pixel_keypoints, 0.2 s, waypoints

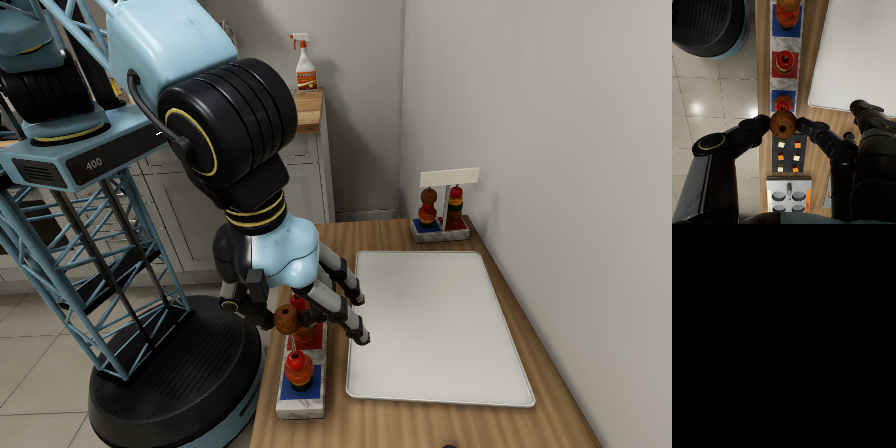R -66 124 468, 7 75 66, 100 -6 -5, 32, tips 0 -30 176, 30 95 176, 0 25 178, -30 98 175. Camera 546, -7 -83 -56

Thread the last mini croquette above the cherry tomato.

R434548506438640504464638505t500508497i500500500m500488496r500500500
